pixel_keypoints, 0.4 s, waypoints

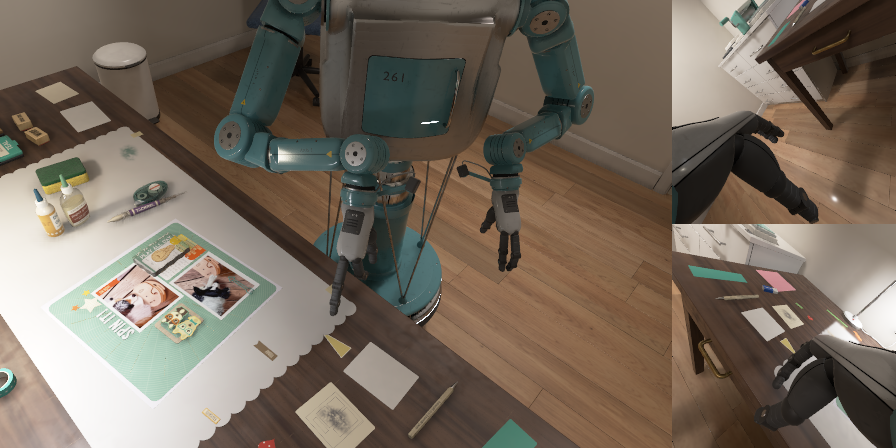R 48 92 915, 14 71 69, -41 68 -61, 77, tips 20 5 124, 20 46 120, 4 147 109. L 359 52 1123, -4 72 69, -19 -69 70, 96, tips 15 12 123, 21 -106 124, 4 -106 125. Camera 1498, 4 -72 -69

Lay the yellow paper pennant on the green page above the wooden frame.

R509519483526546490510606503t500500500i500500500m500500500 L671474500
